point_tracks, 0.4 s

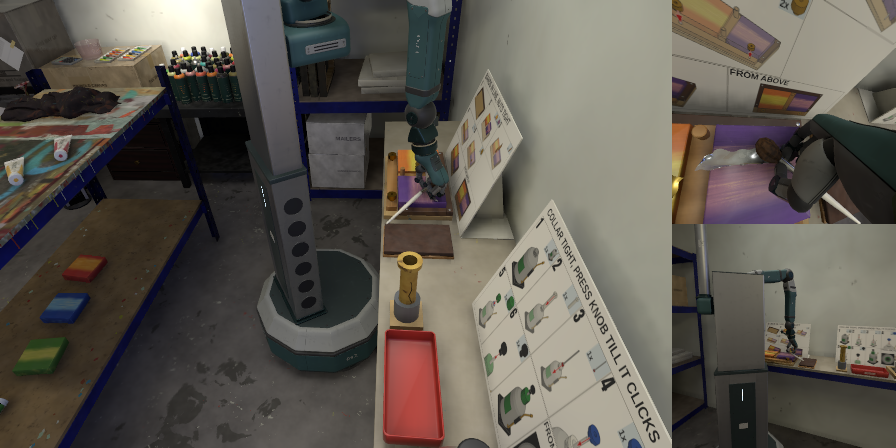R 248 -92 1156, -21 51 83, 64 71 -28, 1, tips 18 34 106, 20 55 107, 7 45 63. Base. Camera 735, -6 -77 -64
0: (441.4, 163.2, 1.056)
1: (420.8, 187.8, 1.159)
2: (426.0, 192.9, 1.153)
3: (0.018, 0.034, 0.106)
4: (0.020, 0.055, 0.107)
5: (0.007, 0.045, 0.063)
base: (0.000, 0.000, 0.000)

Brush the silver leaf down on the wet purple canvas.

0: (439.9, 164.2, 1.058)
1: (419.1, 188.4, 1.161)
2: (424.1, 193.4, 1.155)
3: (0.018, 0.040, 0.103)
4: (0.020, 0.050, 0.105)
